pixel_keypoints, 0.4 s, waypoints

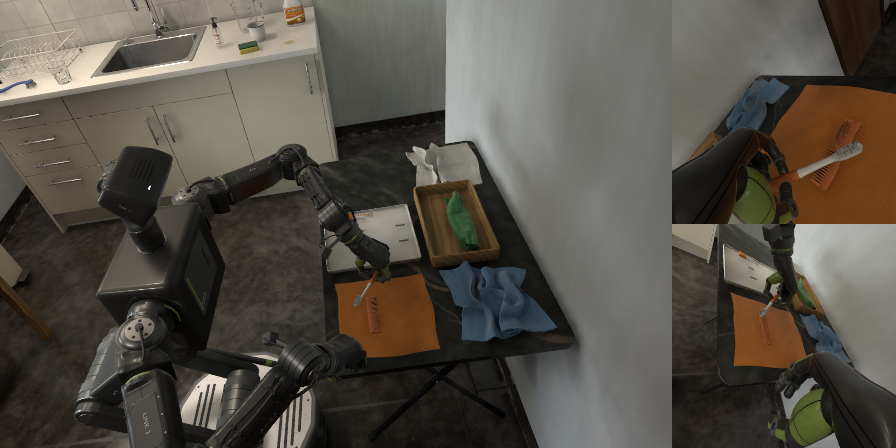R 17 317 1019, 15 74 66, 57 -61 55, 28, tips 15 25 125, 24 68 126, 6 68 125, -10 40 66, -21 39 59. L 108 151 1280, 14 73 67, -90 -18 39, 3, tips 17 -32 107, 20 -54 108, 7 -45 63, -10 -43 56, -22 -42 51. Base. Camera 1029, -15 -73 -66

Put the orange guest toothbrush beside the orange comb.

R498669500501728502512706498t500500500i500500500m500500500r500500500l501500500 L532558486534602485539603489t500498498i500507496m500500500r500500500l500500500 B500500500
